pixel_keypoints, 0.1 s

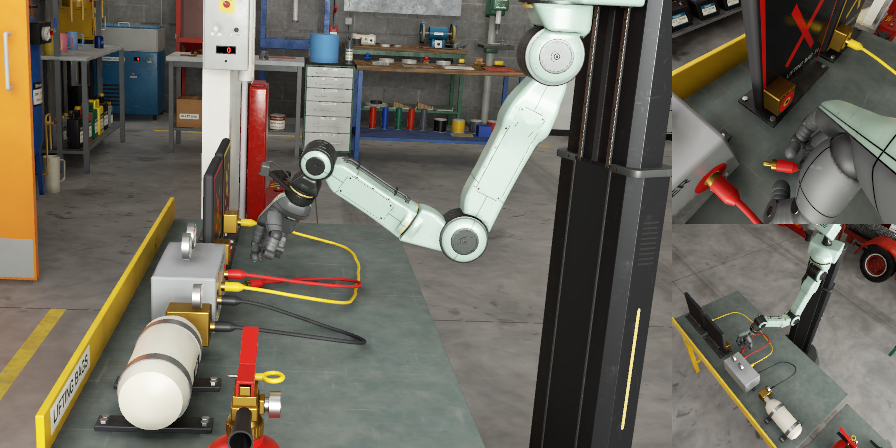R -167 83 1913, -31 94 -18, -34 6 94, 19, tips 22 30 128, 23 83 130, 8 52 88, -14 49 78. Base. Camera 632, 5 -97 -25

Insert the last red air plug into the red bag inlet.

R447481509433560513425556514t501499500i500500500m500500502r500500501 B500500500
